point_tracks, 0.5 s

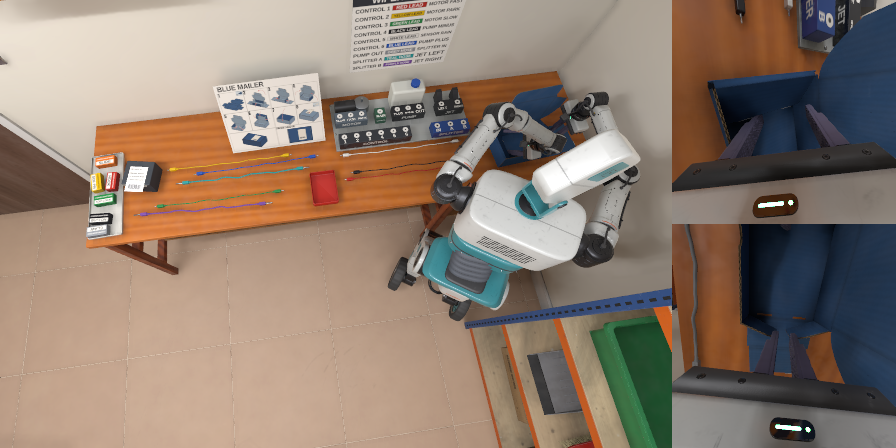R 947 -396 1550, -1 21 98, -21 -96 20, 21. L 760 -366 1568, -23 -25 94, -19 -94 -30, 79. Base. Camera 2217, 0 -32 -95
0: (570.0, 118.8, 1.432)
1: (553.5, 136.6, 1.545)
2: (550.4, 128.2, 1.554)
10: (527.0, 141.2, 1.455)
11: (506.5, 128.8, 1.553)
12: (507.5, 151.4, 1.583)
base: (0.000, 0.000, 0.000)

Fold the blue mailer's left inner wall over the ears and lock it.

0: (567.8, 120.9, 1.448)
1: (551.6, 138.8, 1.560)
2: (548.4, 130.3, 1.569)
10: (530.2, 140.8, 1.459)
11: (504.5, 132.2, 1.555)
12: (508.5, 151.0, 1.582)
